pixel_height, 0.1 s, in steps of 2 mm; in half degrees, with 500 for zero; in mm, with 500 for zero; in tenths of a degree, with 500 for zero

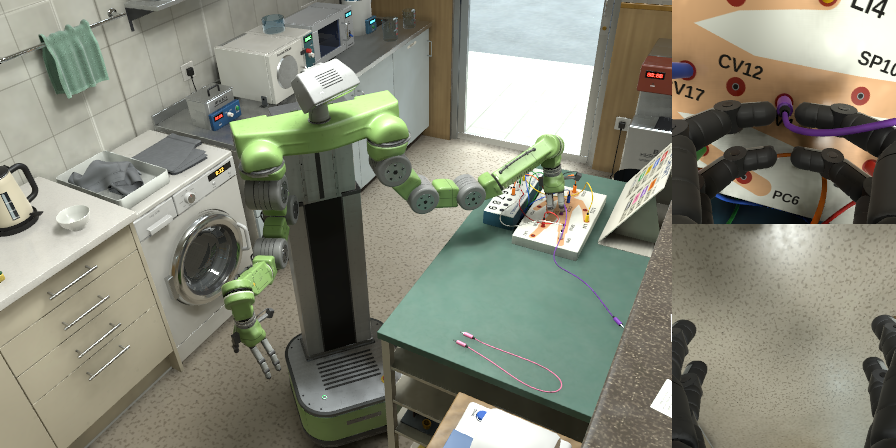R -348 1292 1197, 2 100 3, 71 0 -71, 126, tips 18 -74 147, 18 74 147, -18 74 147, -18 -74 147. L 671 1249 1768, 20 98 -5, -28 1 -96, 12, tips 18 14 130, 18 -13 130, -18 -13 130, -18 13 130. Base. Camera 2111, -5 57 82, 100 9 0

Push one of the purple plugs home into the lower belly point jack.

R255357409500500500500t500500500i500500500m500500500r500500500 L557205437500500500513t500508501i500491501m500490500r500509500 B500500500
